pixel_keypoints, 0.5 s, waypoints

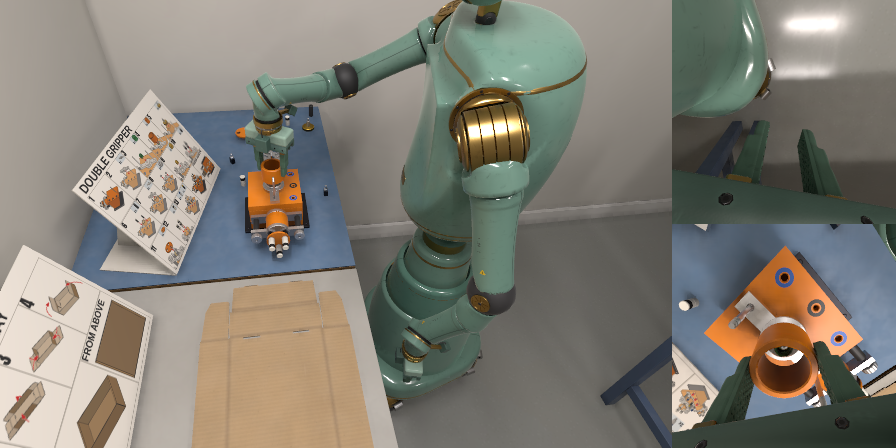R -166 -146 1092, -4 70 71, 93 29 -23, 57. L 205 428 1208, -3 70 71, -10 71 -70, 30. Base. Camera 1638, 3 -70 -71

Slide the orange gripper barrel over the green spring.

R432363510425416508448426510 L576689500 B500500500
